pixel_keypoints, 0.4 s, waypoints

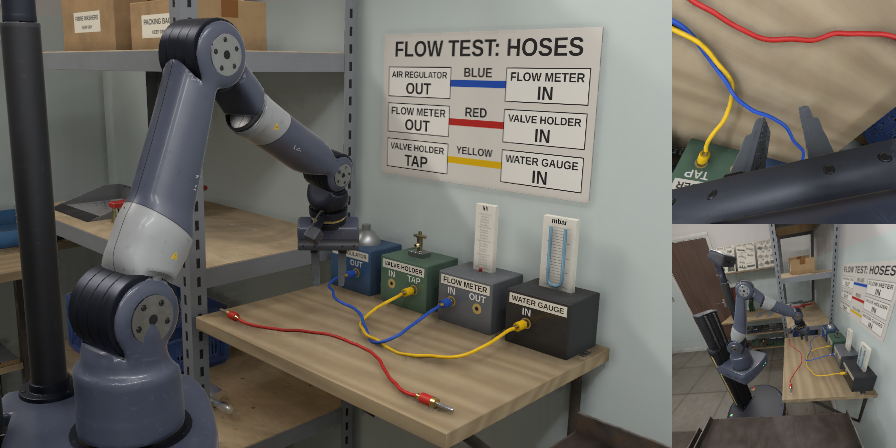R -13 103 1370, 0 89 46, -100 0 1, 34. Base. Camera 1345, 1 -98 -21

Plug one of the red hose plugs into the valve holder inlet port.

R437497506445579512418584496 B500500500
